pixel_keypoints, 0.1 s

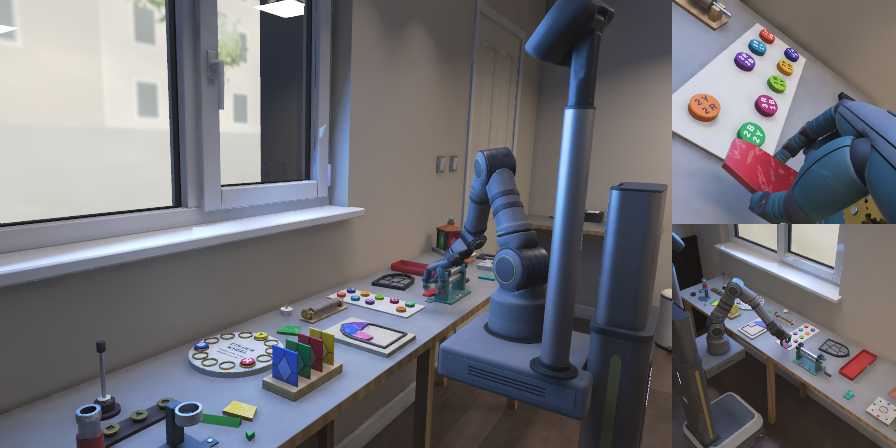R 307 212 1539, -14 99 4, -71 -13 69, 17, tips 13 18 104, 13 59 106, 5 36 56. Base. Camera 524, 2 -99 -16

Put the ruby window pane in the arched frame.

R596538516593594519587592512t501515497i501486497m500500499 B500500500
